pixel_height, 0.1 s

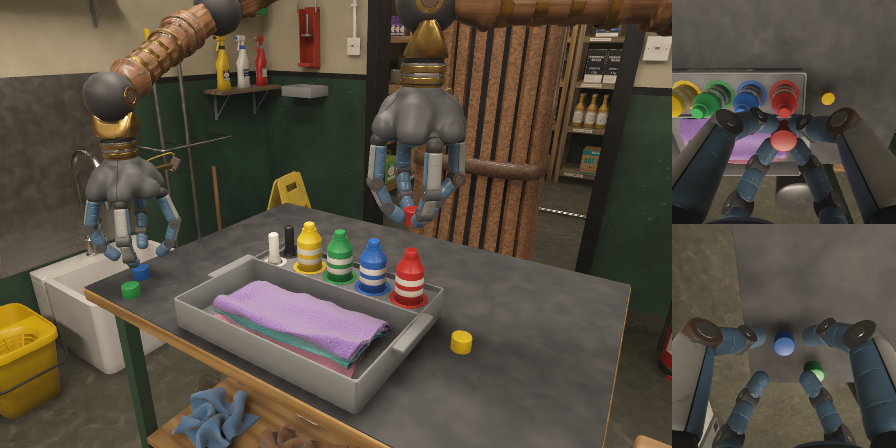R -378 370 796, 0 100 0, 19 0 -98, 62, tips 0 -41 179, 41 0 179, 0 41 179, -41 1 179. L 115 235 641, 0 100 0, 98 0 18, 22, tips 0 20 178, 21 0 178, 0 -21 178, -21 0 178. Base. Camera 428, 0 37 93, 100 0 0

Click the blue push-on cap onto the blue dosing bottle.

R136249058500502500493t500506500i494500500m500495500r506499500 L413211192500500500485t502478487i468501479m499532479r530500481 B500500500
